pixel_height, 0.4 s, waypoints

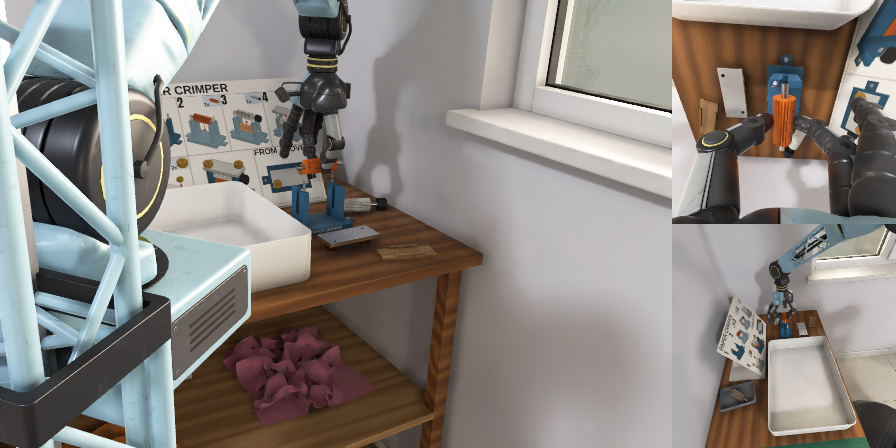R -18 374 1328, 0 100 -1, -53 1 85, 23, tips 0 -25 175, 30 95 176, 0 21 178, -30 95 176. Camera 522, 2 36 93, 100 -4 0

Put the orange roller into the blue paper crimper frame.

R317171121500500500485t500513495i500500500m500479492r500500500
